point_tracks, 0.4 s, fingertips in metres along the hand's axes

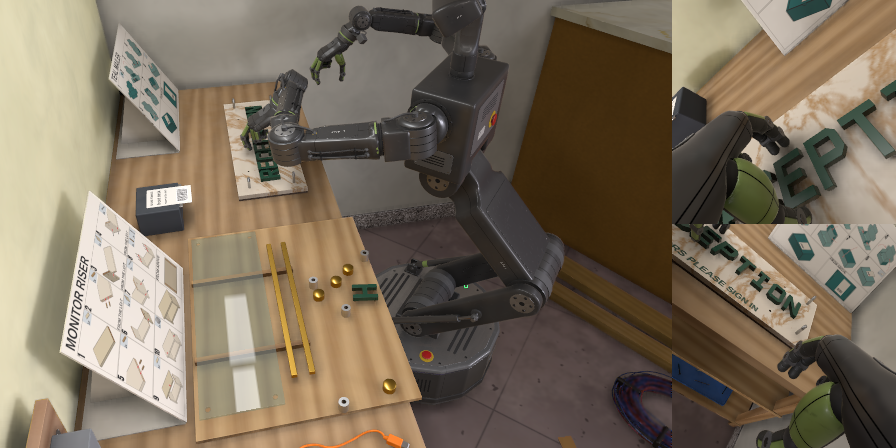R -22 -498 1929, -1 76 65, -98 13 -18, 66, tips 15 6 124, 24 87 126, 6 88 125, -10 40 66, -21 39 60. L -227 -249 1739, 0 77 64, 97 -14 18, 67, tips 15 -5 124, 24 -88 125, 6 -87 125, -10 -41 63, -22 -39 56. Base. Camera 984, 1 -76 -65
0: (328.7, 43.9, 1.851)
1: (340.7, 76.7, 1.936)
2: (316.1, 78.9, 1.921)
3 thumb: (0.015, 0.006, 0.124)
4 index: (0.024, 0.087, 0.126)
5 middle: (0.006, 0.088, 0.125)
6 ring: (-0.010, 0.040, 0.066)
7 little: (-0.021, 0.039, 0.060)
10: (258.4, 107.6, 1.662)
11: (275.6, 140.8, 1.747)
12: (247.5, 144.1, 1.731)
13 thumb: (0.015, -0.005, 0.124)
14 index: (0.024, -0.088, 0.125)
15 middle: (0.006, -0.087, 0.125)
16 ring: (-0.010, -0.041, 0.063)
17 little: (-0.022, -0.039, 0.056)
base: (0.000, 0.000, 0.000)

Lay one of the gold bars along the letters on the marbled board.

0: (328.7, 43.9, 1.851)
1: (340.8, 76.7, 1.936)
2: (316.2, 78.9, 1.921)
10: (257.8, 101.3, 1.648)
11: (275.0, 135.2, 1.733)
12: (246.9, 138.4, 1.718)
13 thumb: (0.015, -0.006, 0.124)
14 index: (0.024, -0.087, 0.125)
16 ring: (-0.010, -0.040, 0.066)
17 little: (-0.022, -0.039, 0.058)
